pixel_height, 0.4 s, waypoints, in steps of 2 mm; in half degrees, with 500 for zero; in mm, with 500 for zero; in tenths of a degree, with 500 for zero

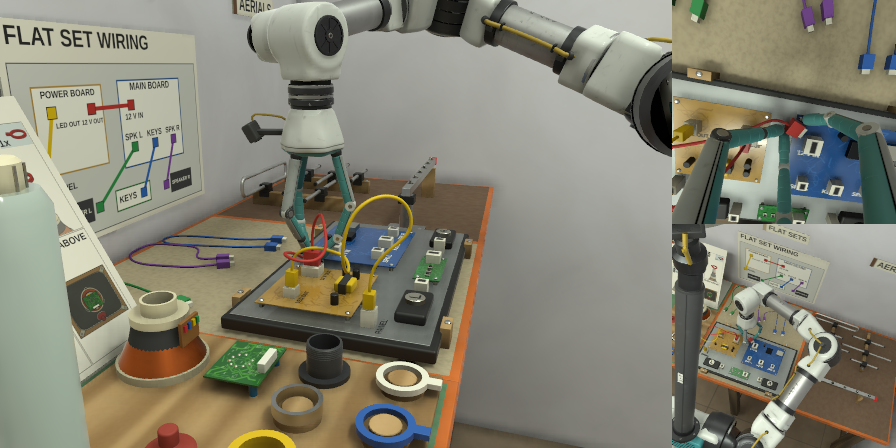R -29 257 717, 1 100 3, 60 -4 80, 20, tips 0 -7 199, 31 18 199, -6 4 199. Base. Camera 1042, 0 29 96, 100 -1 0

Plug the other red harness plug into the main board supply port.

R313251392500500500497t500500500i495497500m501499499 B500500500
